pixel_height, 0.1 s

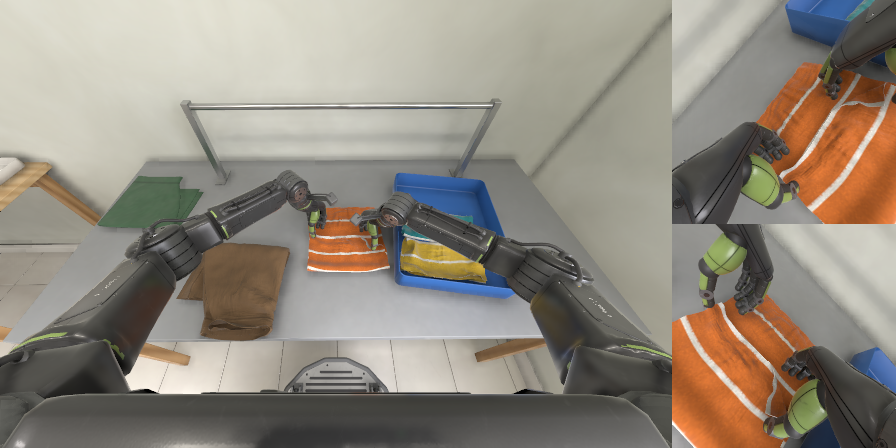R 105 618 423, -1 98 -18, -28 17 95, 72, tips 15 4 124, 21 90 126, 4 90 125, -13 91 122, -28 93 108. L -62 611 449, -1 94 -33, -35 -31 -88, 39, tips 15 -20 124, 21 -74 126, 4 -74 126, -13 -75 122, -28 -77 109. Base. Head 0 52. Camera 653, 0 79 61, 100 0 0

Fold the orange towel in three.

R366237034507502500501t500500500i500500500m500500500r500500500l500500500 L316228049507500500503t500502500i500499500m500499500r500499500l500500500 B500500500
